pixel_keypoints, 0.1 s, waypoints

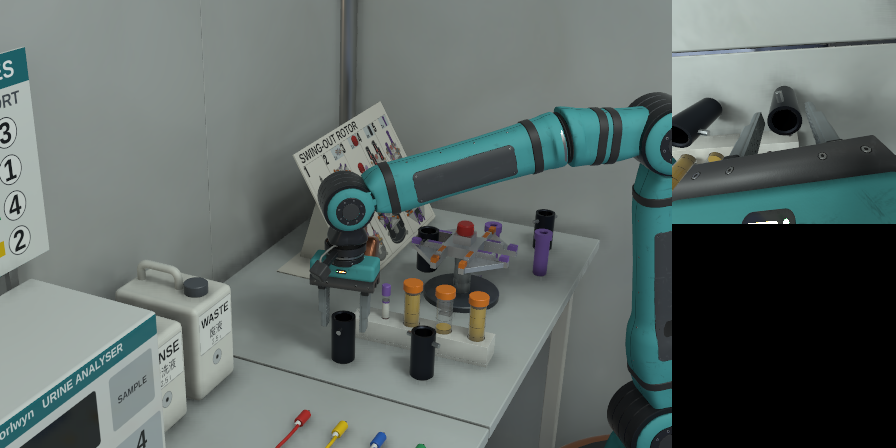R 14 168 1656, -1 92 40, -96 -12 25, 57. Camera 1730, 1 -92 -40

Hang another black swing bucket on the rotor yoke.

R508550500523646502492639498
